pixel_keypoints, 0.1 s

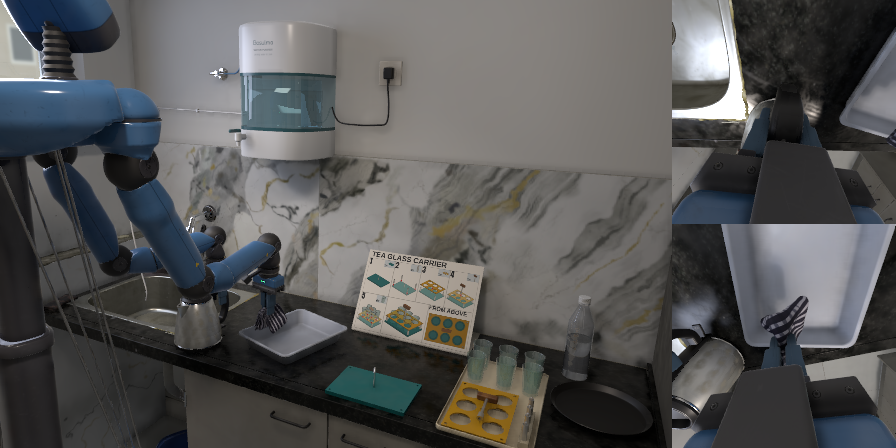R -220 278 1689, -5 96 29, 83 20 -52, 10. L -410 260 1804, -1 97 24, 81 15 -56, 39. Base. Camera 810, 2 -97 -23

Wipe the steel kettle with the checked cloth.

R428576496423625497429627502 L383562495388615495380609495 B500500500
